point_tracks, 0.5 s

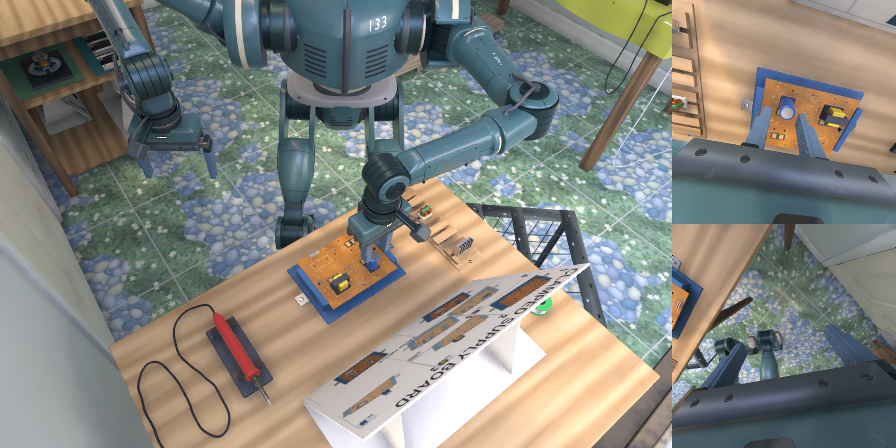R -292 -100 893, -1 60 80, -100 -1 -1, 110. L 76 51 927, -2 60 80, -81 46 -36, 35. Base. Camera 852, 1 -60 -80
0: (162.0, 120.4, 0.797)
1: (214.3, 170.3, 0.893)
2: (144.9, 169.6, 0.892)
10: (379.5, 210.5, 0.831)
11: (362.8, 255.7, 0.917)
12: (384.7, 242.4, 0.937)
base: (0.000, 0.000, 0.000)

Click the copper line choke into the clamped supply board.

0: (162.1, 120.4, 0.797)
1: (214.3, 170.3, 0.893)
2: (144.9, 169.5, 0.892)
10: (413.6, 165.7, 0.846)
11: (392.5, 215.3, 0.930)
12: (416.7, 200.9, 0.953)
